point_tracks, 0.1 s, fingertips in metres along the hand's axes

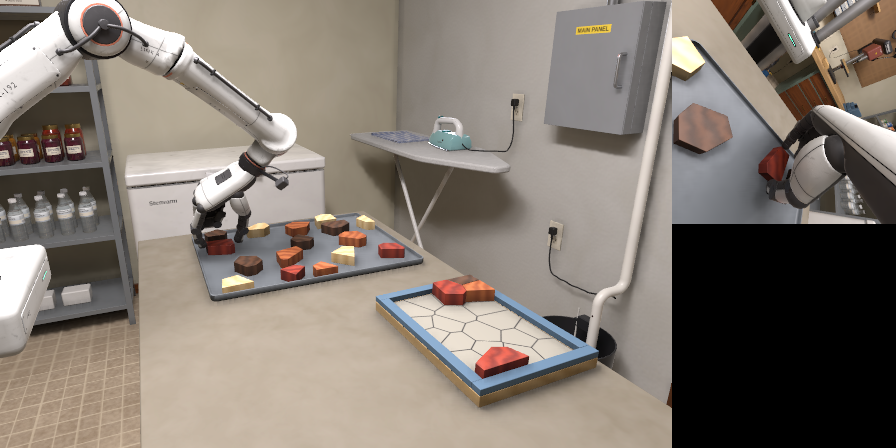R -281 36 1177, -11 79 60, -92 14 -36, 41, tips 21 23 177, 21 110 178, 9 62 105, -14 57 94, -30 55 85. Base. Camera 1283, -2 -95 -32
0: (218.1, 197.0, 1.105)
1: (232.2, 235.9, 1.188)
2: (206.7, 239.6, 1.166)
3 thumb: (0.021, 0.023, 0.177)
4 index: (0.021, 0.110, 0.178)
5 middle: (0.009, 0.062, 0.105)
6 ring: (-0.014, 0.057, 0.094)
7 little: (-0.030, 0.055, 0.085)
base: (0.000, 0.000, 0.000)

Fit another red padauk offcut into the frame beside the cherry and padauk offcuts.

0: (217.6, 197.5, 1.105)
1: (231.8, 236.2, 1.188)
2: (206.4, 240.0, 1.166)
3 thumb: (0.021, 0.024, 0.177)
6 ring: (-0.014, 0.058, 0.093)
